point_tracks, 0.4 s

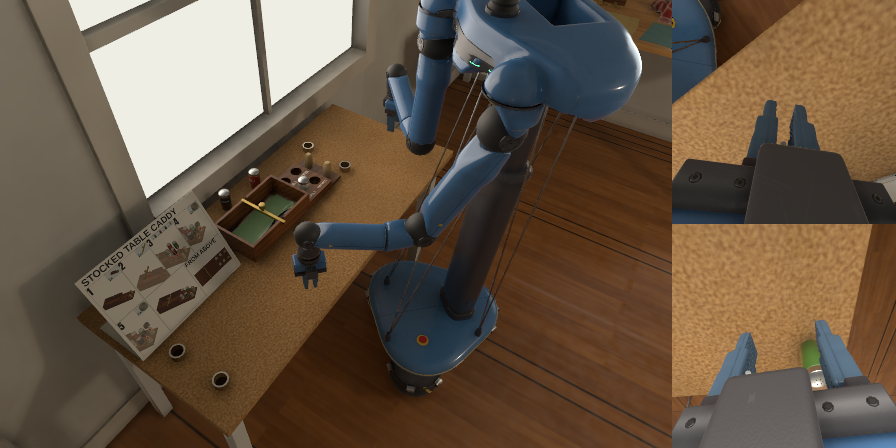R 239 -410 1969, 5 69 72, 47 -66 59, 63. L -79 180 1482, -1 67 74, -98 15 -14, 17. Base. Camera 2050, 1 -67 -74
0: (394.5, 96.9, 1.882)
1: (389.3, 128.1, 1.944)
2: (397.3, 117.3, 1.993)
10: (308.0, 257.5, 1.393)
11: (303.4, 282.6, 1.479)
12: (315.2, 280.6, 1.484)
base: (0.000, 0.000, 0.000)

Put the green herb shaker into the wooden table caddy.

0: (408.0, 97.2, 1.886)
1: (406.2, 128.8, 1.945)
2: (410.8, 117.2, 1.997)
10: (307.9, 257.5, 1.393)
11: (303.4, 282.6, 1.479)
12: (315.2, 280.7, 1.484)
